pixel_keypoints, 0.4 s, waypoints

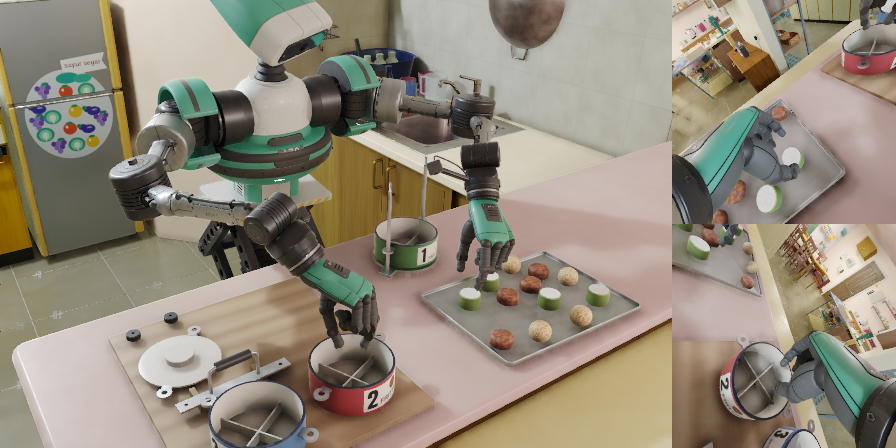R 24 173 983, 6 96 28, 98 0 -18, 12, tips 15 27 125, 15 66 125, 6 43 74, -10 40 66, -22 39 60. L 247 92 1205, -22 90 38, -31 -43 85, 32, tips 15 -15 125, 15 -79 125, 6 -43 74, -10 -40 66, -21 -39 60. Base. Camera 701, -1 -89 -45

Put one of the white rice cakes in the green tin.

R511559500503670501527671500t500500500i500501501m500500501r500500500l500500500 L652515518626591515638610520t500500500i500501500m500500500r500500500l500500500 B500500500
